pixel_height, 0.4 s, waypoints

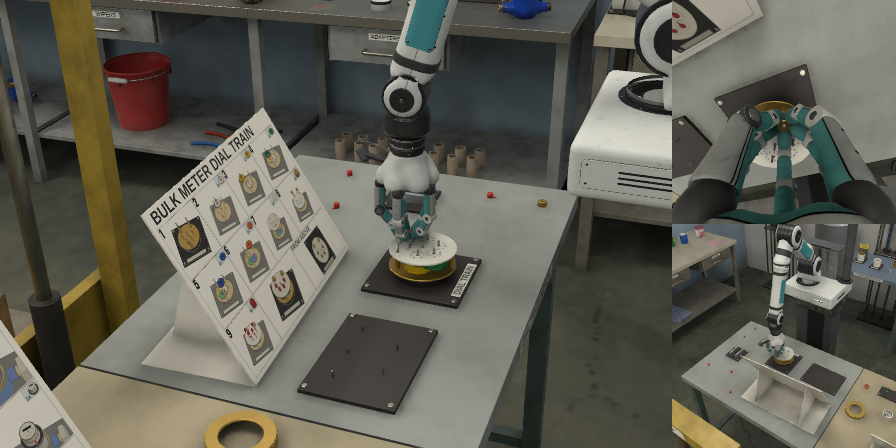R 96 778 1423, 0 100 0, 99 0 -10, 15, tips 0 -15 147, 15 -5 147, 10 13 147, -9 13 147, -15 -5 147. Base. Camera 852, -2 47 88, 100 4 0

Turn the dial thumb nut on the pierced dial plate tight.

R407228074500413500506t500496500i503499500m503503500r497503500l497499500 B500500500
